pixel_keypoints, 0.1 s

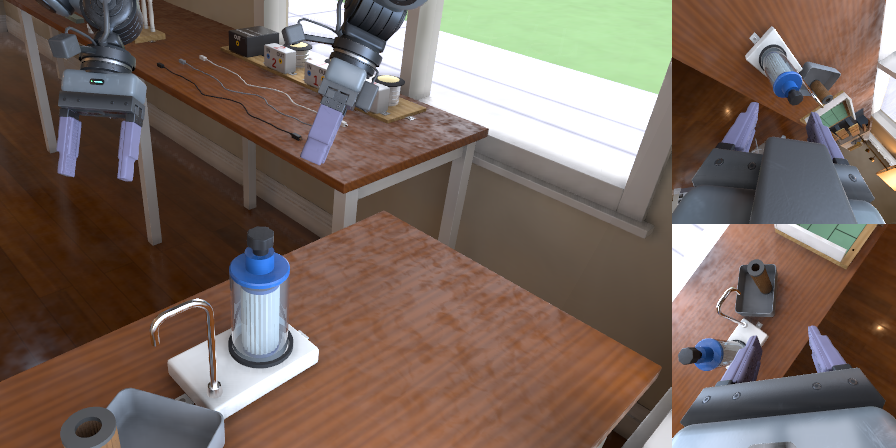R -312 -72 777, -8 100 -6, -100 -8 2, 66. L -28 -98 820, -39 91 13, -4 13 -99, 70. Base. Camera 1470, 6 -85 -53

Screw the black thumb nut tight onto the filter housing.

done
